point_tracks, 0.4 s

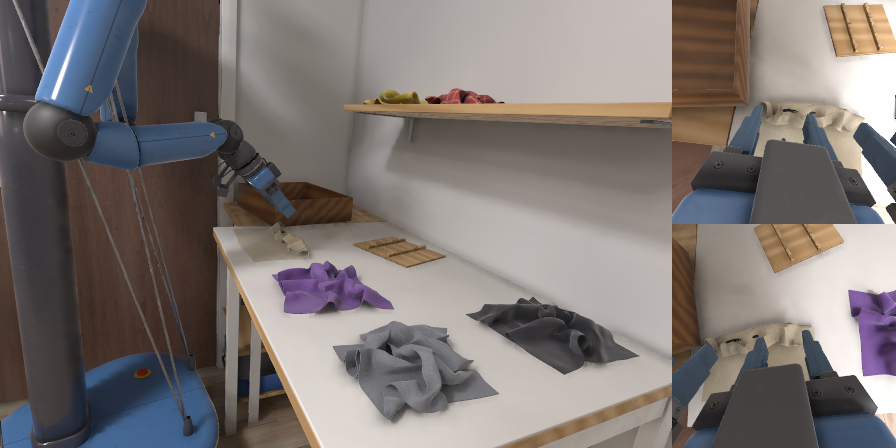R -129 -39 985, 53 70 48, 44 25 -86, 50. L -188 -77 1111, 53 71 46, 39 28 -88, 59. Base. Camera 336, 8 -96 -25
0: (254.2, 171.0, 0.927)
1: (279.5, 204.6, 1.015)
2: (288.6, 210.7, 0.954)
10: (242.1, 163.1, 1.056)
11: (272.6, 199.1, 1.077)
12: (265.8, 193.1, 1.146)
base: (0.000, 0.000, 0.000)

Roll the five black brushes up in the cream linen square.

0: (260.4, 170.3, 0.927)
1: (278.6, 206.4, 1.021)
2: (294.9, 211.5, 0.950)
10: (246.1, 162.1, 1.064)
11: (272.2, 201.3, 1.077)
12: (269.1, 192.7, 1.155)
